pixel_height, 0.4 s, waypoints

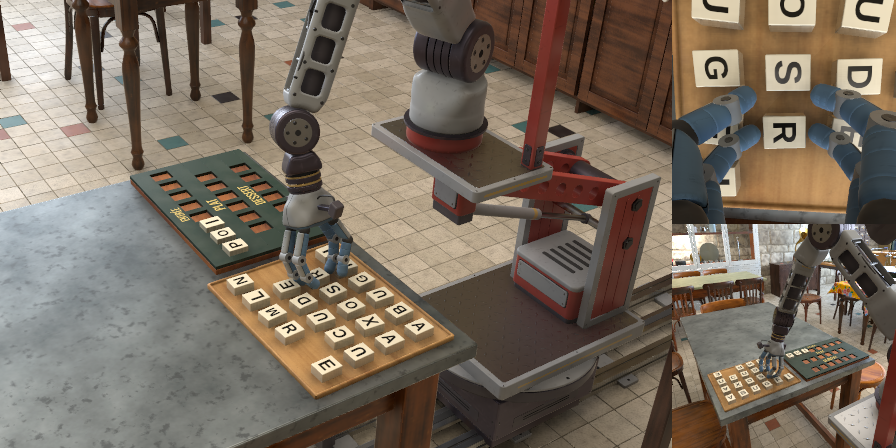R 12 904 1323, 21 94 -27, -77 -1 -64, 42, tips 18 -29 146, 18 29 147, -18 29 147, -18 -29 147. Base. Camera 936, 2 52 85, 100 -4 0

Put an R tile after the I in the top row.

R321272033500501500496t500502500i500497500m500497500r500504500 B500500500
